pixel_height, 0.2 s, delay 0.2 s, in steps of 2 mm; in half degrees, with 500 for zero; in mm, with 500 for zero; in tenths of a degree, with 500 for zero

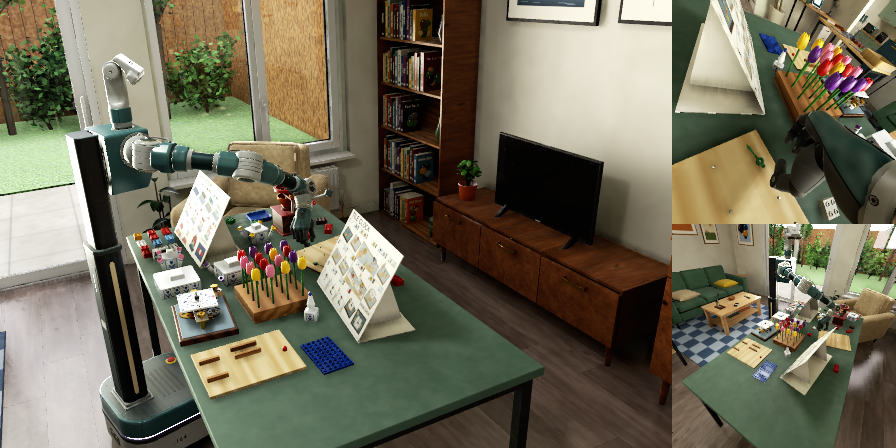R -133 935 2061, 16 99 -5, -26 0 -96, 14, tips 18 26 106, 17 67 108, 7 43 74, -10 40 66, -21 39 59. Base. Camera 1787, -1 38 92, 100 4 0

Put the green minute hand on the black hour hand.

R310253408500500500499t500500500i500500500m500500500r499500500l501500499 B500500500
